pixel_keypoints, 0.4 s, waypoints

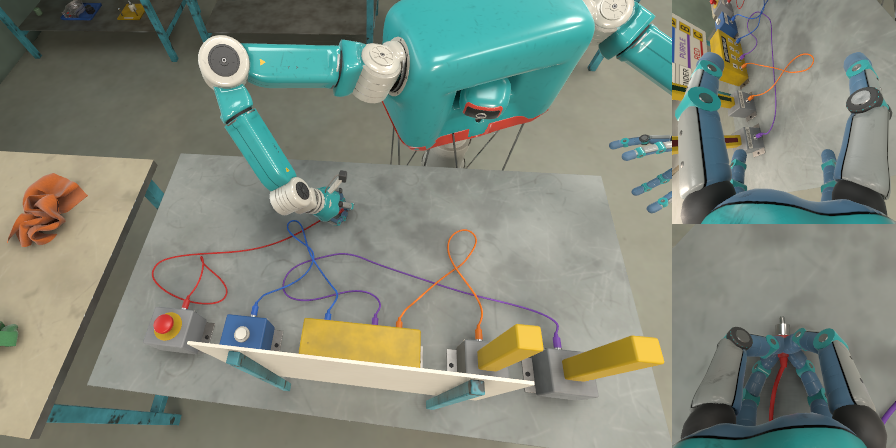R 23 -42 986, 57 8 82, -6 100 -6, 6, tips 0 -5 116, 5 0 115, 0 14 120, -15 0 121. L 548 -91 684, -76 38 53, -7 -85 51, 126, tips 0 73 123, 73 0 123, 0 -73 123, -73 0 123. Base. Camera 860, -7 -48 -87

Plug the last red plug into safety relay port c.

R479457457508463461507473461t500512491i480500484m500468474r533500473 L869376499 B500500500
